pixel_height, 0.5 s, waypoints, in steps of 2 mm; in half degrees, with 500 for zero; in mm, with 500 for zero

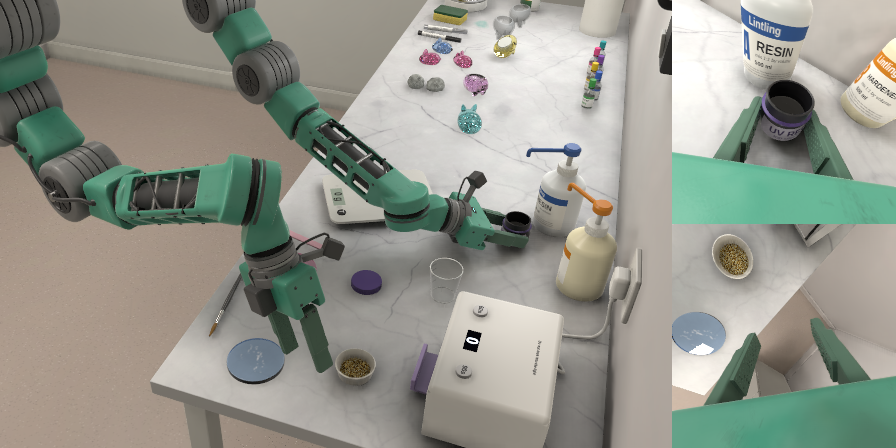R -29 704 642, 28 94 -21, 61 -34 -71, 67. L 357 818 1063, 92 36 17, 18 0 -98, 52. Camera 1688, 1 60 80, 100 -1 0

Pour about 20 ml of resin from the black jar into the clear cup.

R305354492 L503214468504532501486
